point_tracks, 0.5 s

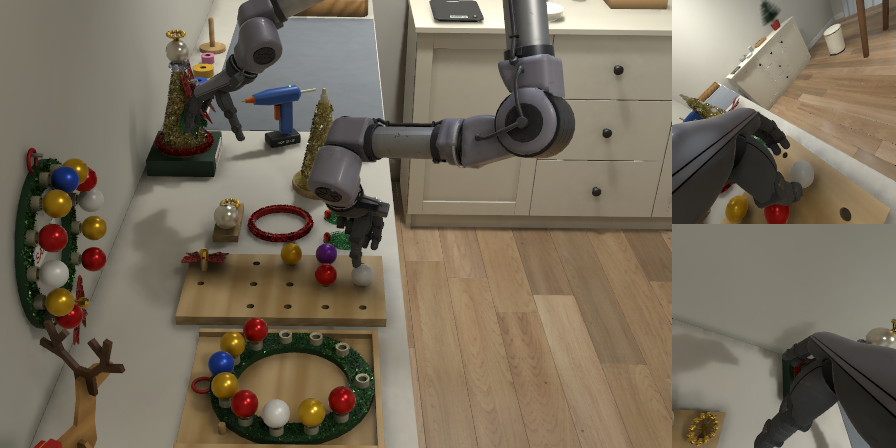R -248 -191 1837, -1 86 51, -92 -21 33, 96, tips 15 -12 123, 26 105 124, 5 106 125, -16 106 122, -40 102 103. L 49 47 1582, -2 86 51, -39 46 -80, 48, tips 15 -16 125, 23 -78 125, 5 -78 125, -11 -40 66, -27 -38 59. Base. Camera 935, 1 -86 -51
0: (210.0, 73.9, 1.776)
1: (238.6, 134.5, 1.817)
2: (188.8, 124.6, 1.856)
3: (0.015, -0.012, 0.123)
4: (0.026, 0.105, 0.124)
5: (0.005, 0.106, 0.125)
6: (-0.016, 0.106, 0.122)
7: (-0.040, 0.102, 0.103)
10: (364.9, 189.9, 1.521)
11: (355.5, 259.5, 1.555)
12: (369.6, 240.7, 1.609)
13: (0.015, -0.016, 0.125)
14: (0.023, -0.078, 0.125)
15: (0.005, -0.078, 0.125)
16: (-0.011, -0.040, 0.066)
17: (-0.027, -0.038, 0.059)
base: (0.000, 0.000, 0.000)

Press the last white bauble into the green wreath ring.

0: (210.1, 73.8, 1.776)
1: (238.7, 134.4, 1.818)
2: (188.9, 124.6, 1.856)
10: (364.2, 211.4, 1.543)
11: (356.5, 277.5, 1.583)
12: (367.4, 262.3, 1.625)
13: (0.015, -0.025, 0.125)
14: (0.022, -0.070, 0.125)
15: (0.005, -0.070, 0.125)
16: (-0.011, -0.041, 0.066)
17: (-0.027, -0.038, 0.060)
